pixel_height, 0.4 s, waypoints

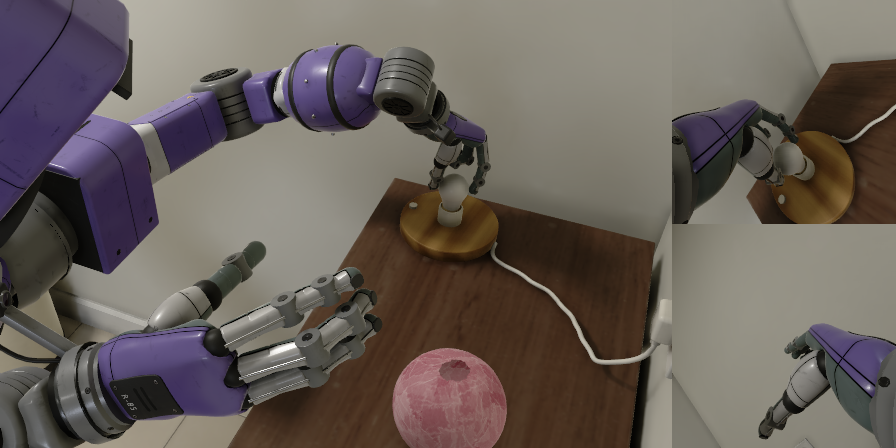R -25 329 346, 72 -16 68, 59 -39 -71, 96, tips 15 -12 123, 21 106 124, 4 106 125, -13 107 122. L 182 639 864, 0 100 0, -82 0 -58, 15, tips -6 -25 124, 35 -66 125, 6 -44 69, -10 -42 61. Camera 730, 0 64 77, 100 -1 0

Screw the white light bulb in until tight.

R294270401 L454183091500501500516t519511500i482489500m500500500r500500499
